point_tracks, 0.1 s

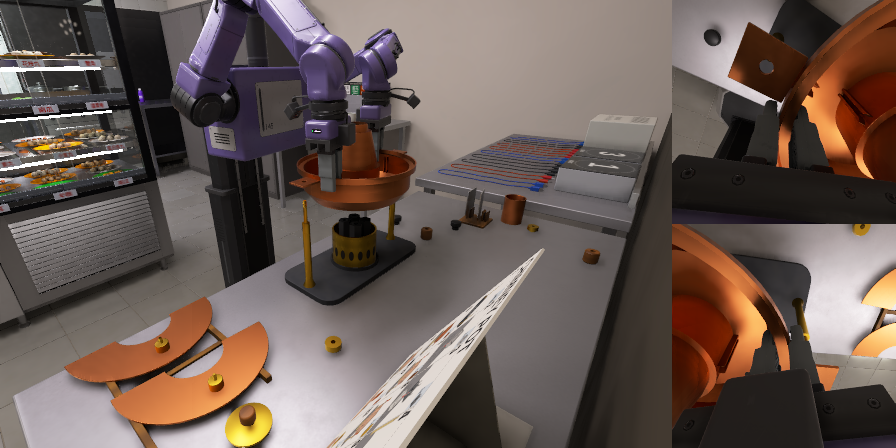R -9 -79 672, 3 91 42, -43 39 -81, 15. L 98 -174 875, 2 91 41, -42 38 -82, 16. Base. Camera 455, -2 -91 -41
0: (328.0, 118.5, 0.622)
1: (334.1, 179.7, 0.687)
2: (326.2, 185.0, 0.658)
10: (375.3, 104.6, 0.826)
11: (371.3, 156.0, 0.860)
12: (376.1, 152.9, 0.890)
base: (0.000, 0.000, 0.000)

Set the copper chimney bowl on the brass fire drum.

0: (325.0, 121.9, 0.628)
1: (330.0, 183.4, 0.687)
2: (325.3, 186.4, 0.670)
10: (373.1, 107.3, 0.831)
11: (370.7, 157.6, 0.873)
12: (373.4, 155.8, 0.889)
